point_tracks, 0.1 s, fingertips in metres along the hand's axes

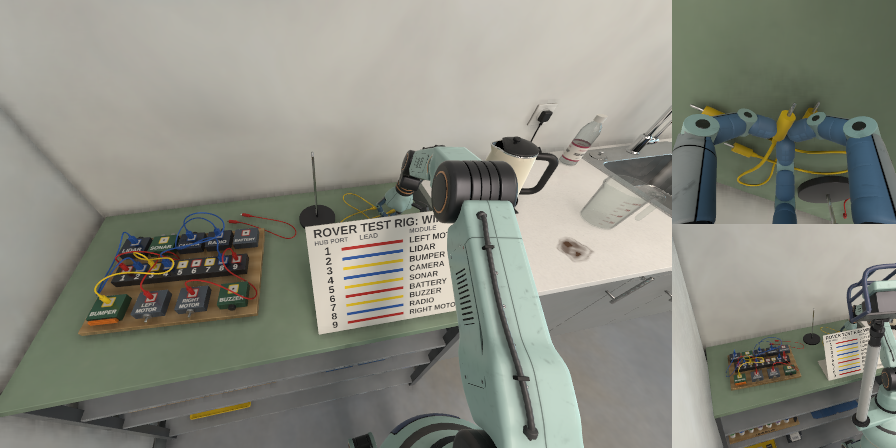R 190 -17 938, -18 61 77, -85 31 -43, 10, tips 0 -16 131, 9 7 131, -9 7 131. Base. Camera 1554, 0 -68 -73
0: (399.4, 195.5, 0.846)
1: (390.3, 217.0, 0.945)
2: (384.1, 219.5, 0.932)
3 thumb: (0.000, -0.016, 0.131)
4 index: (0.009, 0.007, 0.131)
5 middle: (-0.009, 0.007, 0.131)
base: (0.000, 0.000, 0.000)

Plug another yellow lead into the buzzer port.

0: (392.9, 192.1, 0.823)
1: (385.0, 216.0, 0.918)
2: (380.0, 216.7, 0.913)
3 thumb: (0.000, -0.010, 0.128)
4 index: (0.006, 0.002, 0.127)
5 middle: (-0.006, 0.002, 0.128)
